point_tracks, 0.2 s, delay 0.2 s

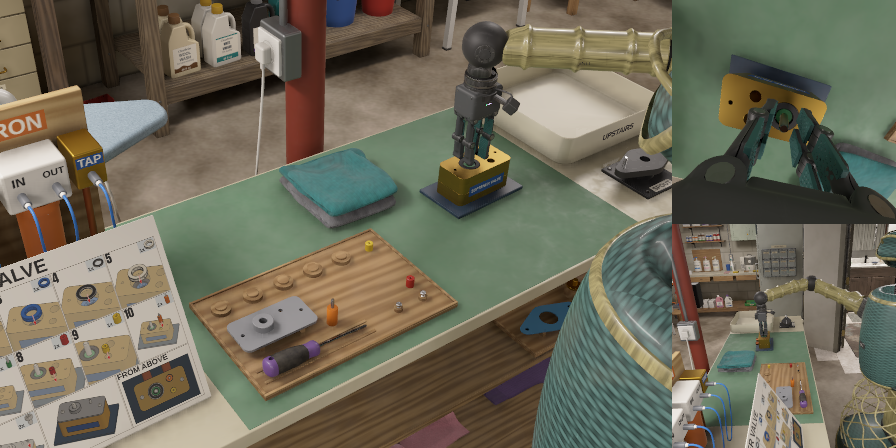R 276 -152 1761, -2 80 60, -79 36 -50, 29. Base. Camera 1043, 3 -80 -60
0: (477.3, 96.2, 1.689)
1: (478.9, 144.8, 1.773)
2: (461.8, 152.3, 1.749)
base: (0.000, 0.000, 0.000)

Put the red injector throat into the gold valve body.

0: (474.3, 77.0, 1.629)
1: (478.2, 127.3, 1.716)
2: (456.2, 136.7, 1.686)
